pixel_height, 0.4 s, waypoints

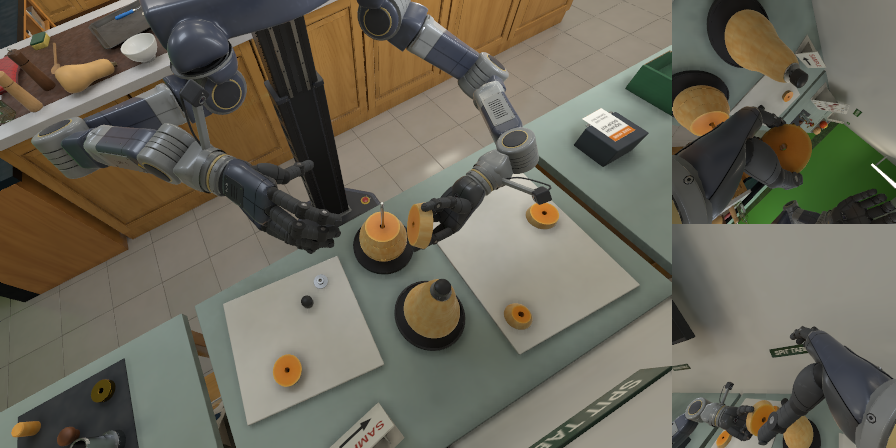R -67 361 254, 89 42 16, 32 -33 -89, 96, tips 15 -31 112, 21 123 113, 4 124 114, -13 125 110, -29 118 91. L 89 550 289, -87 -32 -38, 19 -92 34, 79, tips 15 -3 125, 23 -99 126, 6 -95 125, -10 -43 56, -22 -42 51. Base. Camera 866, -12 87 48, 99 14 0

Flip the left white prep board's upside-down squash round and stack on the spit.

R346202461501502487500t500499499i500500500m500500500r500500500l499502497 L417226337501500518486t501479500i500508502m500513499r500500500l501501501 B500500500
